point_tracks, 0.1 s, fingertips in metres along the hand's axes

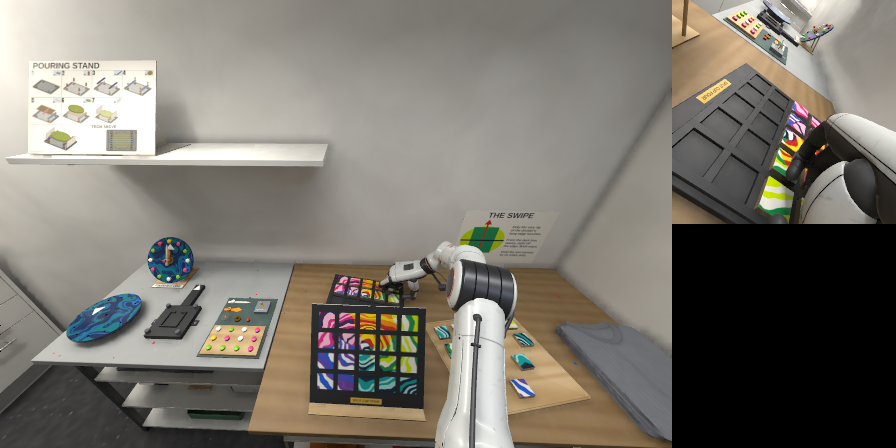R 258 312 966, -7 83 56, -96 -20 18, 27, tips 23 33 155, 23 100 156, 9 62 105, -14 55 91, -31 56 84. Base. Camera 792, 0 -87 -50
0: (401.2, 276.0, 0.899)
1: (400.3, 296.8, 0.962)
2: (389.3, 294.1, 0.970)
3 thumb: (0.023, 0.033, 0.155)
4 index: (0.023, 0.100, 0.156)
5 middle: (0.009, 0.062, 0.105)
6 ring: (-0.014, 0.055, 0.091)
7 little: (-0.031, 0.056, 0.084)
base: (0.000, 0.000, 0.000)

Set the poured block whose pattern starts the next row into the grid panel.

0: (407.2, 276.0, 0.882)
1: (406.4, 297.7, 0.942)
2: (395.1, 294.0, 0.955)
3 thumb: (0.023, 0.032, 0.155)
5 middle: (0.009, 0.062, 0.104)
6 ring: (-0.014, 0.056, 0.093)
7 little: (-0.030, 0.055, 0.085)
